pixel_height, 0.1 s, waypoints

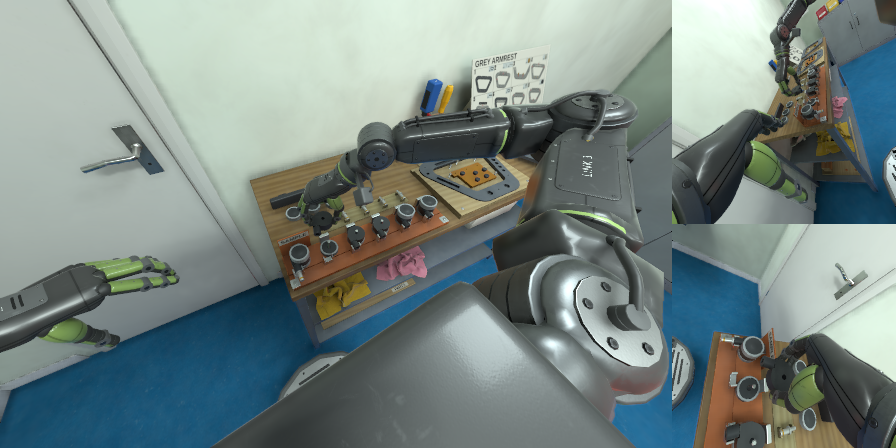R -32 426 345, 1 100 -1, -100 1 9, 41, tips 15 19 124, 25 76 125, 7 75 125, -10 43 56, -22 42 51. L -304 357 111, 20 95 23, -61 31 -73, 96, tips 15 12 123, 21 -106 124, 4 -106 125, -13 -107 122, -28 -104 102. Base. Head -30 52. Camera 553, 0 79 61, 100 0 0

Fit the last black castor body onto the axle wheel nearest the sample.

R327232096499473500486t503535489i497481496m499484495r500500500l501500500 L139307196500498500500 B500501500 E503498
